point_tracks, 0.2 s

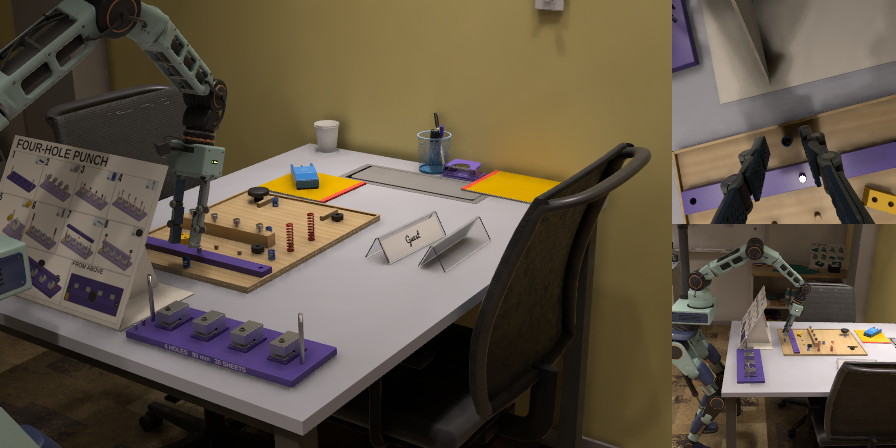R -298 22 1970, -15 99 8, -83 -17 53, 39. Base. Camera 762, -2 -94 -34
0: (192.9, 173.9, 1.961)
1: (195.7, 236.5, 1.955)
2: (173.4, 231.3, 1.986)
base: (0.000, 0.000, 0.000)

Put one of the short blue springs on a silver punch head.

0: (192.8, 176.2, 1.961)
1: (195.8, 238.7, 1.956)
2: (173.5, 233.4, 1.987)
